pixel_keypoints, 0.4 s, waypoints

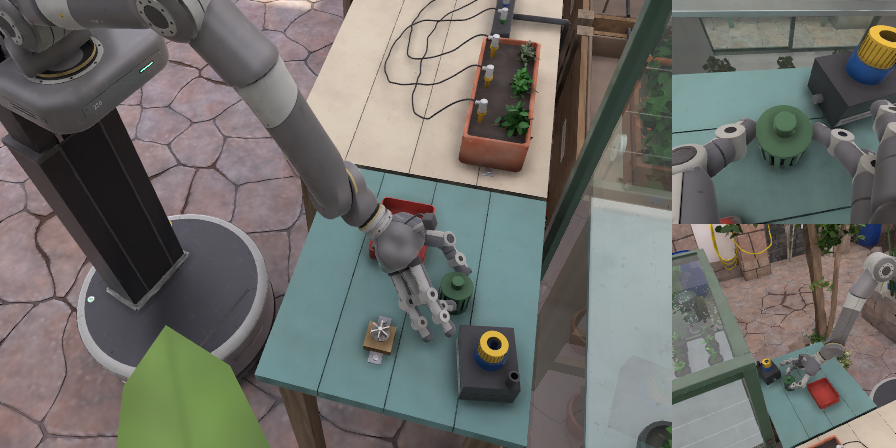R 213 111 1023, 76 61 21, -44 72 -54, 56, tips 0 -41 175, 30 98 176, 0 38 178, -30 98 176. Camera 947, -5 -60 -80

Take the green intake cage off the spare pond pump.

R568523486624556489608612483t500494500i500520487m500506500r500520487
